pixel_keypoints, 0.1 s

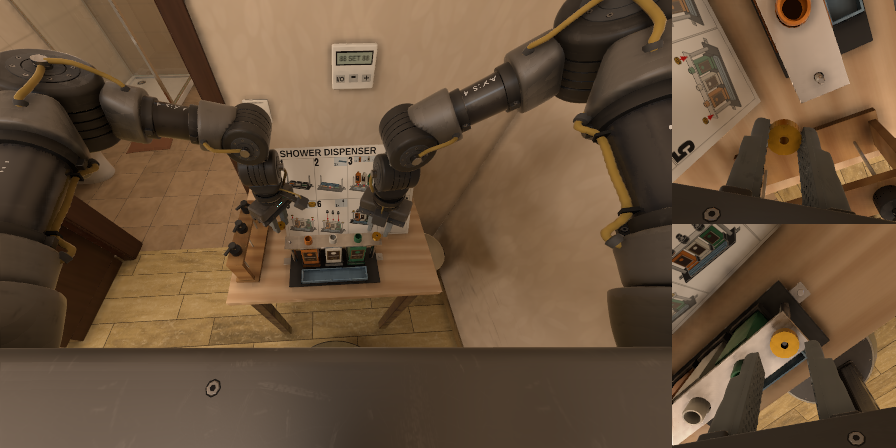R 114 13 618, 0 55 83, 91 35 -23, 33. L -156 1 646, 0 56 83, -56 69 -46, 23. Base. Head 0 56. Camera 1495, 0 -56 -83

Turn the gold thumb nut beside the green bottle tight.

R549463500 L435458481444506490446496477 B500500500
